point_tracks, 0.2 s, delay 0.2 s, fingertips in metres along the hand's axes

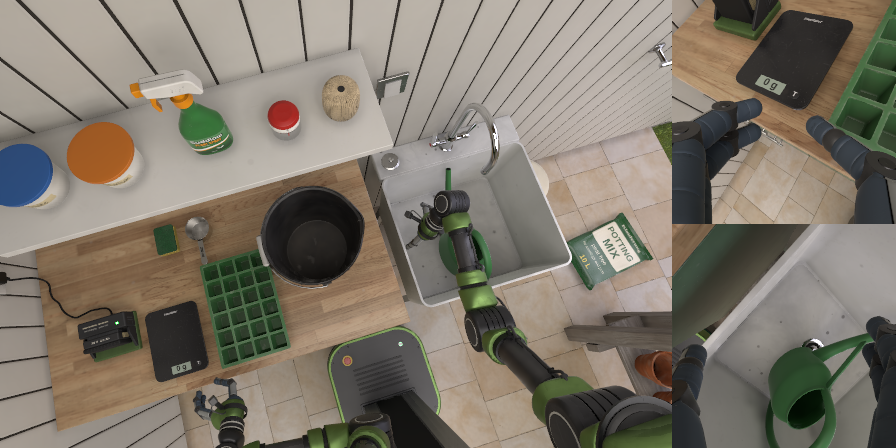R 274 7 1304, -9 0 100, 40 -92 4, 126, tips 0 -75 146, 12 74 147, -12 74 147. L -353 465 1091, -66 -23 71, 68 -59 44, 36, tips 0 27 146, 12 -26 146, -12 -26 146. Camera 1307, 0 -23 -97
0: (428.5, 225.3, 1.184)
1: (408.2, 245.1, 1.301)
2: (425.3, 205.2, 1.307)
3 thumb: (0.000, -0.075, 0.146)
4 index: (0.012, 0.074, 0.147)
5 middle: (-0.012, 0.074, 0.147)
10: (229.0, 413.7, 1.005)
11: (217.1, 381.1, 1.103)
12: (200.7, 396.6, 1.079)
13 thumb: (0.000, 0.027, 0.146)
14 index: (0.012, -0.026, 0.146)
15 middle: (-0.012, -0.026, 0.146)

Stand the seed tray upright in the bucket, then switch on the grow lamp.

0: (428.5, 225.3, 1.184)
1: (408.2, 245.1, 1.301)
2: (425.2, 205.2, 1.306)
10: (238.5, 416.4, 1.006)
11: (229.2, 381.4, 1.107)
12: (210.0, 391.9, 1.076)
13 thumb: (0.000, 0.028, 0.146)
14 index: (0.012, -0.026, 0.147)
15 middle: (-0.012, -0.026, 0.147)
